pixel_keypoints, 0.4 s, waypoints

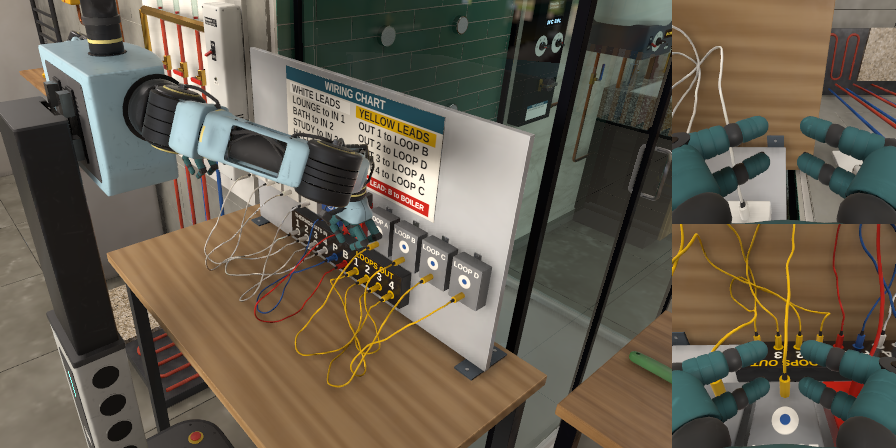R 42 52 1275, 3 86 51, -62 -39 68, 24, tips 19 -20 109, 19 20 109, -19 21 109, -19 -21 109. L -405 -142 1647, 3 86 51, -62 -38 68, 24, tips 19 20 109, 19 -20 109, -19 -20 109, -19 20 109. Base. Camera 884, 1 -87 -49

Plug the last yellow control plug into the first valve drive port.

R513462494520537494508525494t500500500i500501500m500500500r500500500 L360373500363424502370433499t500500500i500499500m500500500r500500500 B500500500
